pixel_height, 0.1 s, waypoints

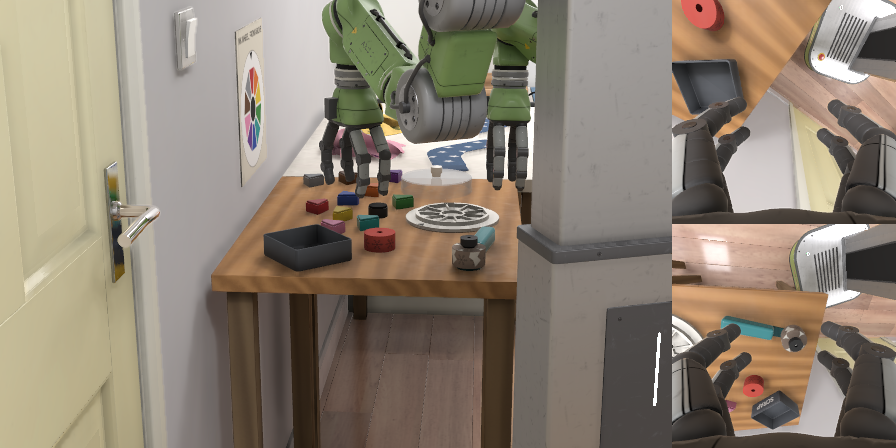R 274 446 1810, -4 99 -11, -3 -11 -99, 85, tips 18 -53 147, 18 47 147, -18 47 147, -18 -47 147. L 23 421 1705, 0 100 0, 48 0 -88, 86, tips 18 54 147, 18 -48 147, -18 -48 147, -18 48 147. Base. Camera 591, 0 28 96, 100 2 0

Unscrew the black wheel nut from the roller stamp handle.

R494190113499430511477t500511500i500486500m500486500r500514500 L371185157500568500475t500488500i500515500m500515500r500485500 B500500500
